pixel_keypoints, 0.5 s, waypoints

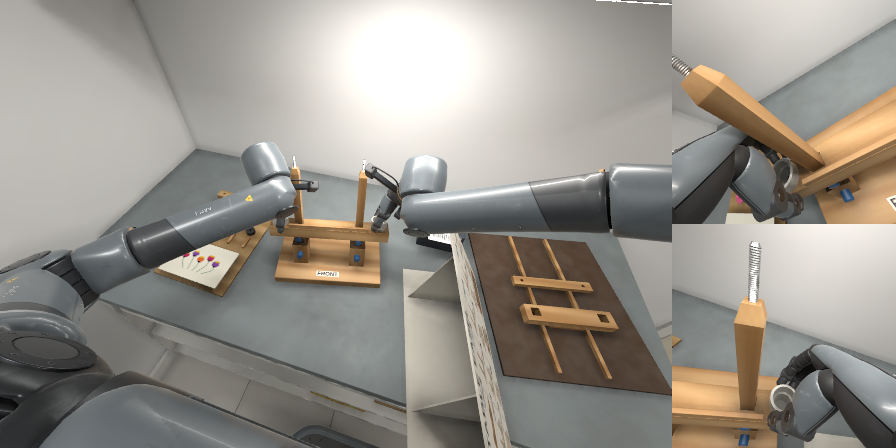R 105 -9 697, -38 67 64, 39 -51 77, 33, tips 17 21 124, 26 70 124, 6 71 124, -14 43 56. L -137 -13 718, -8 80 60, 10 60 -79, 52, tips 17 -13 124, 27 -81 125, 6 -81 125, -13 -40 67. Base. Head 17 49. Camera 685, 0 -66 -75

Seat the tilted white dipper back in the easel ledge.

R568443496540502511544490493t501509499i500496499m500495499r500500500 L443423493444499498445477490t500497500i500502500m500502500r500500499 B500500500 E500500
